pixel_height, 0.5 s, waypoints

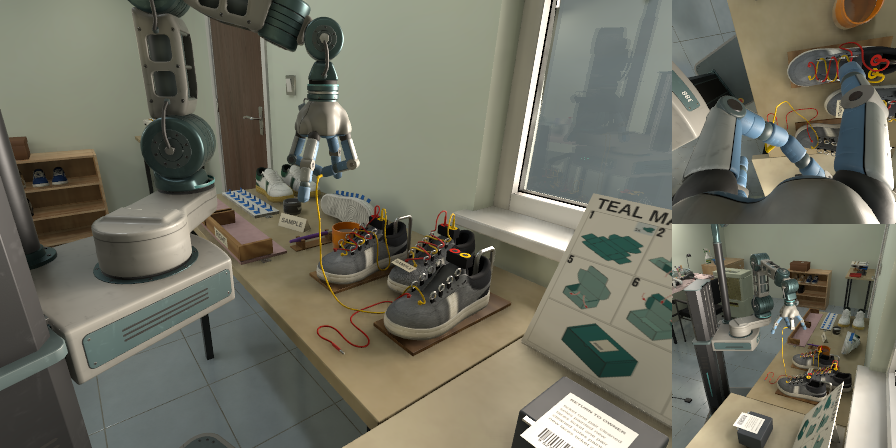R -27 195 757, -2 100 0, 95 1 -32, 0, tips 0 -7 127, 98 0 156, 0 7 127, -97 0 156. Base. Camera 456, 0 35 94, 100 0 0

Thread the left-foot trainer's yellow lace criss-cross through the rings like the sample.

R387211211499622498500t500507492i500500500m500489489r500500500 B500500500
